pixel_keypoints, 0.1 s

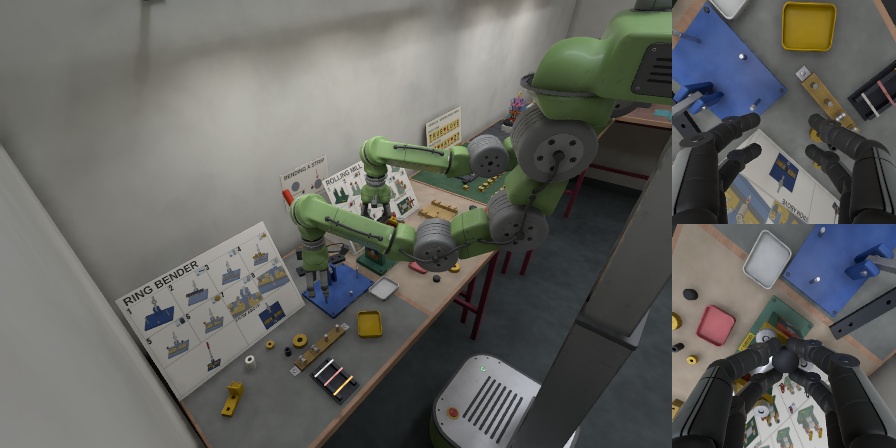R 132 -5 1126, 7 81 58, -99 -2 14, 4, tips 19 -10 147, 18 10 147, -18 12 147, -18 -10 147. L -46 173 962, 7 81 58, 1 58 -81, 49, tips 19 33 147, 18 -32 146, -18 -32 146, -18 32 146. Base. Camera 841, -7 -81 -58

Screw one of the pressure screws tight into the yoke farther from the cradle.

R537450499540498497537496500t500501500i500499499m500496499r500502499 L478541500482605496483575503i500500500m500500500r500500500 B500500500
